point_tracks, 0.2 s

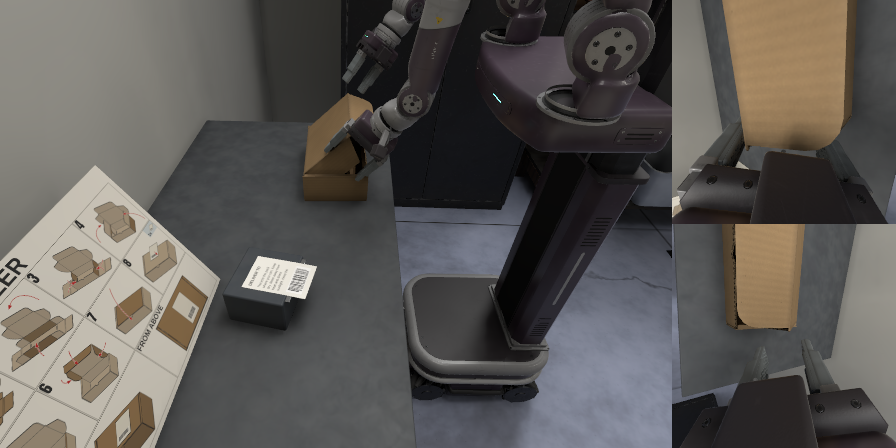R 52 -379 1058, -58 74 34, -74 -30 -60, 46. L 22 -146 906, -59 44 68, 74 64 23, 87. Base. Camera 604, 0 -75 -66
0: (382.0, 41.9, 1.016)
1: (362.9, 88.2, 1.077)
2: (345.3, 75.4, 1.038)
10: (379.5, 128.2, 0.824)
11: (361.4, 175.0, 0.918)
12: (327.6, 143.8, 0.894)
base: (0.000, 0.000, 0.000)

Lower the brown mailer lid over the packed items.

0: (383.0, 27.4, 0.966)
1: (364.0, 76.7, 1.034)
2: (344.3, 63.2, 1.000)
10: (380.4, 130.7, 0.827)
11: (361.8, 177.0, 0.921)
12: (328.2, 145.2, 0.896)
